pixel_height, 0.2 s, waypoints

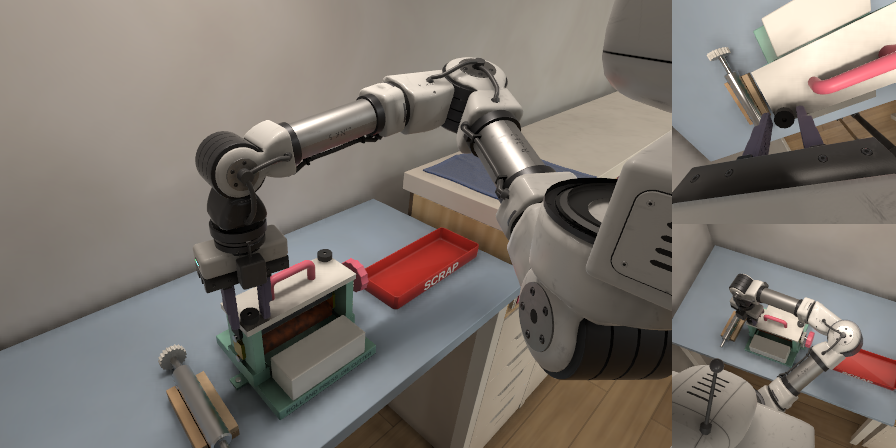R -121 403 444, -1 100 -1, 86 1 50, 34. Base. Camera 555, 0 50 87, 100 0 0

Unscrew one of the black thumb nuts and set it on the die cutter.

R249312152499586499466 B499500500
